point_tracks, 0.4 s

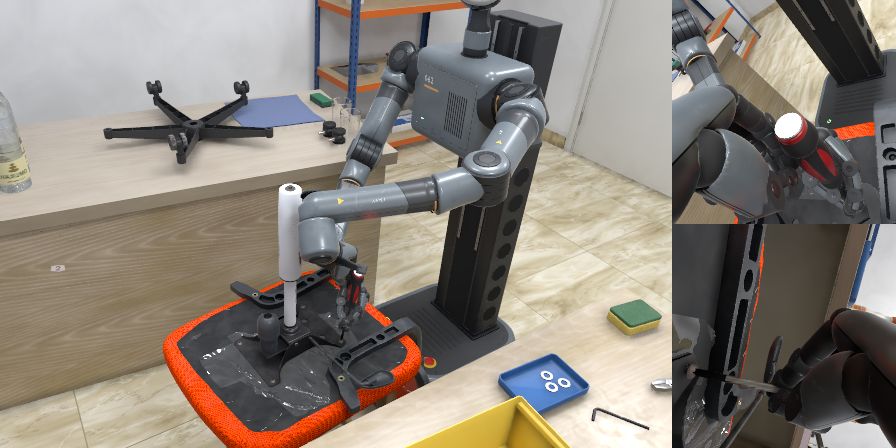R 18 234 1287, -32 85 -41, 93 21 -29, 0, tips 17 45 123, 24 55 126, 6 46 124, -13 54 120. L 14 131 1211, -3 79 62, -36 56 -74, 0, tips 18 -45 119, 25 -58 123, 6 -55 122, -14 -42 56. Camera 1584, 3 -84 -54
0: (358.4, 276.8, 1.336)
1: (338.8, 321.2, 1.290)
2: (346.7, 323.5, 1.284)
3: (0.017, 0.045, 0.123)
4: (0.024, 0.055, 0.126)
5: (0.006, 0.046, 0.124)
6: (-0.013, 0.054, 0.120)
10: (343.6, 240.4, 1.137)
11: (339.7, 285.1, 1.203)
12: (342.9, 279.2, 1.218)
13: (0.018, -0.045, 0.119)
14: (0.025, -0.058, 0.123)
15: (0.006, -0.055, 0.122)
16: (-0.014, -0.042, 0.056)

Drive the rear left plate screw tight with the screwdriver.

0: (355.2, 275.7, 1.338)
1: (335.1, 319.9, 1.293)
2: (343.1, 322.2, 1.287)
3: (0.018, 0.058, 0.118)
4: (0.023, 0.042, 0.121)
5: (0.006, 0.043, 0.122)
10: (343.9, 240.3, 1.136)
11: (336.3, 291.3, 1.187)
12: (347.9, 273.3, 1.233)
13: (0.017, -0.016, 0.124)
14: (0.027, -0.078, 0.125)
15: (0.006, -0.077, 0.125)
16: (-0.013, -0.041, 0.065)
